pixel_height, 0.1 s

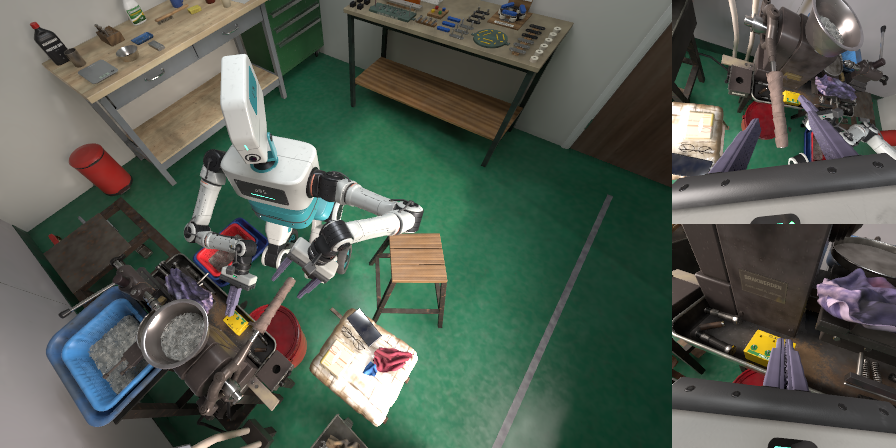R -486 1112 301, -32 59 -74, -91 1 41, 2. L -201 832 302, -61 77 -19, -76 -50 42, 80. Base. Camera 1175, -6 85 52, 100 7 0

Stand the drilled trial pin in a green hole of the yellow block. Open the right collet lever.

R229311059500500500499 L288284343 B500500500
